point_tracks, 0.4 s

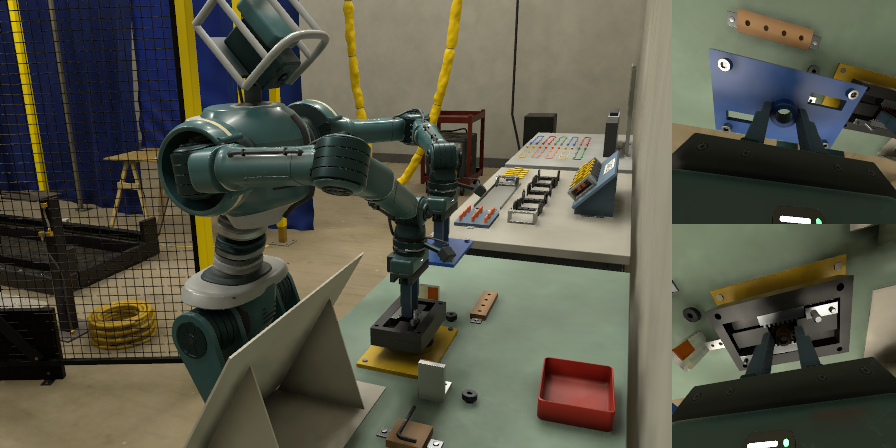R 153 173 1273, 3 96 28, -43 26 -87, 30. L 250 46 1453, 3 96 27, -43 26 -87, 36. Base. Camera 1434, -3 -96 -27
0: (409.1, 251.7, 1.240)
1: (412.7, 301.9, 1.295)
2: (404.9, 311.1, 1.251)
10: (441.3, 193.2, 1.421)
11: (437.1, 245.9, 1.429)
12: (443.6, 239.3, 1.478)
base: (0.000, 0.000, 0.000)

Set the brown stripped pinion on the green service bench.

0: (408.9, 251.5, 1.240)
1: (410.4, 304.4, 1.282)
2: (407.2, 308.1, 1.264)
10: (441.2, 192.6, 1.421)
11: (439.1, 243.2, 1.444)
12: (441.5, 240.8, 1.462)
